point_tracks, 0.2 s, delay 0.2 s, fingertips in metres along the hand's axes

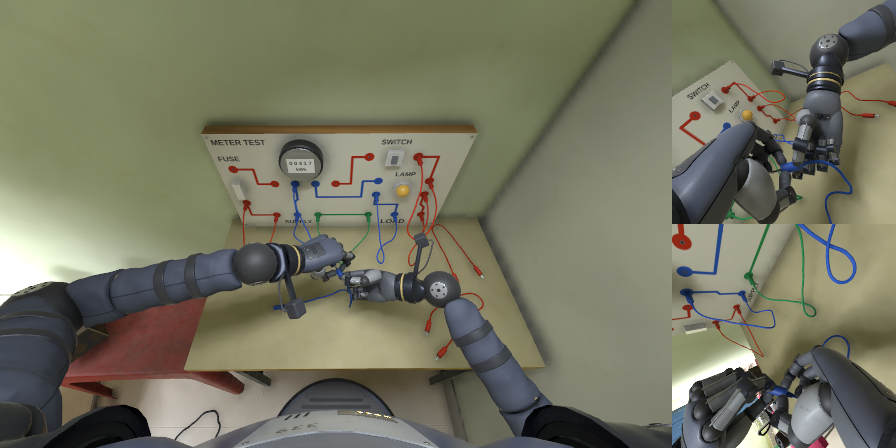R 4 128 580, -99 0 -14, -14 11 98, 1, tips 18 34 106, 20 56 108, 7 44 68, -10 40 61, -21 40 55. L 7 111 590, 28 48 83, -81 59 -7, 2, tips 17 -34 106, 19 -57 108, 7 -45 65, -10 -42 58, -22 -41 52. Base. Head 0 52. Camera 695, 0 -62 -78
0: (386.3, 276.6, 0.597)
1: (337.6, 278.4, 0.570)
2: (336.3, 277.5, 0.590)
3 thumb: (0.018, 0.034, 0.106)
4 index: (0.020, 0.056, 0.108)
5 middle: (0.007, 0.044, 0.068)
6 ring: (-0.010, 0.040, 0.061)
7 little: (-0.021, 0.040, 0.055)
10: (321.7, 249.9, 0.490)
11: (334.4, 272.3, 0.589)
12: (341.8, 266.8, 0.591)
13 thumb: (0.017, -0.034, 0.106)
14 index: (0.019, -0.057, 0.108)
15 middle: (0.007, -0.045, 0.065)
16 ring: (-0.010, -0.042, 0.058)
17 little: (-0.022, -0.041, 0.052)
base: (0.000, 0.000, 0.000)
head: (0.000, 0.901)

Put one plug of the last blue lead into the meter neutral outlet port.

0: (386.4, 276.6, 0.597)
1: (337.6, 278.3, 0.570)
2: (336.3, 277.4, 0.589)
3 thumb: (0.018, 0.042, 0.102)
4 index: (0.021, 0.047, 0.104)
5 middle: (0.007, 0.043, 0.065)
6 ring: (-0.010, 0.041, 0.057)
7 little: (-0.021, 0.041, 0.052)
10: (321.6, 250.0, 0.491)
11: (334.1, 272.5, 0.590)
12: (341.9, 266.7, 0.591)
13 thumb: (0.017, -0.032, 0.106)
14 index: (0.019, -0.058, 0.108)
16 ring: (-0.011, -0.042, 0.057)
head: (-0.001, 0.901)
